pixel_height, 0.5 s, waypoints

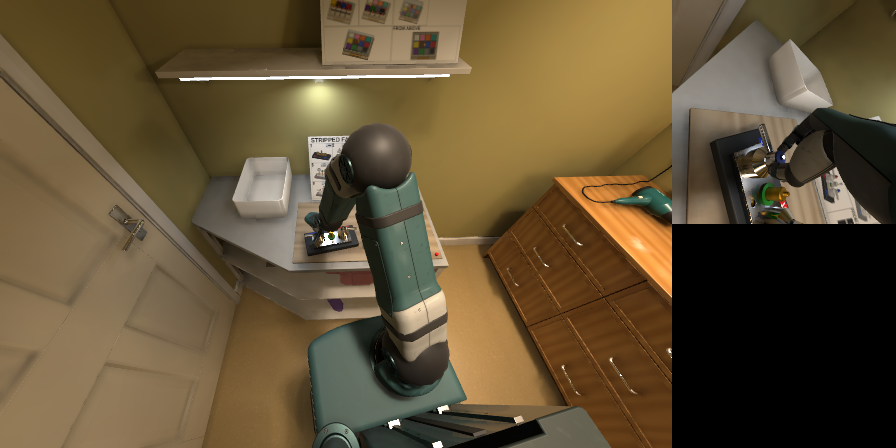R -69 711 527, 16 97 15, -66 0 75, 7, tips 15 31 124, 16 63 125, 6 44 64. Base. Head -12 52. Camera 821, 0 78 62, 100 0 0

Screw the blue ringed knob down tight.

R318230110480562541493t501508498i501493499m500501499
